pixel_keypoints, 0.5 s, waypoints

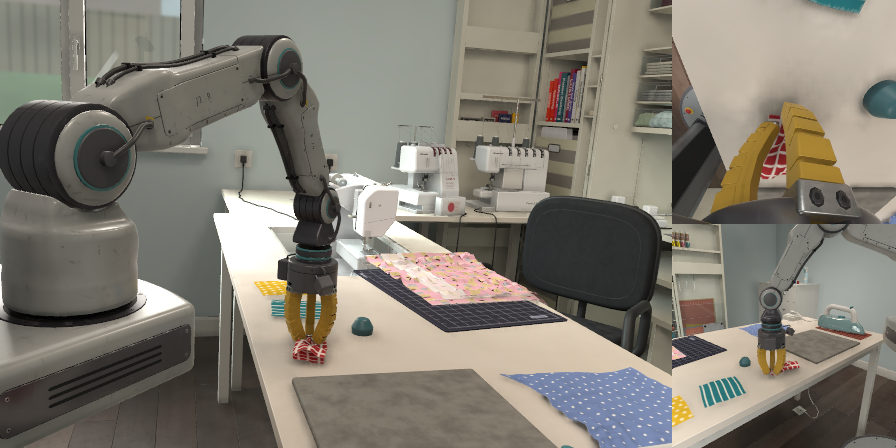R -49 206 1099, -6 98 18, 86 -4 51, 14. Camera 412, 6 -98 -18

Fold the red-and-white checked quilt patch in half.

R476576500466675502478672498
